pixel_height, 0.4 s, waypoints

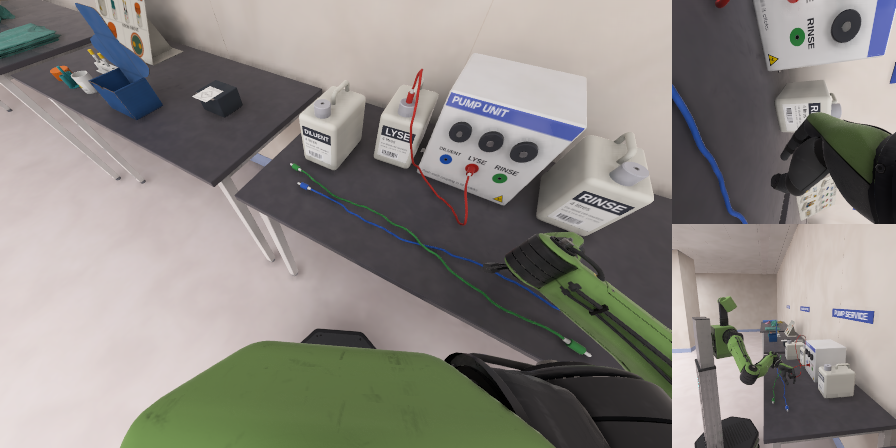R 499 471 178, 68 67 -31, 47 -6 88, 14, tips 15 27 125, 15 67 126, 7 44 74, -10 40 66. Base. Head 4 58. Camera 548, 0 85 53, 100 0 0

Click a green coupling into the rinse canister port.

R561268077500500500501t500500500i501500500m500500500r500500500 B452501480
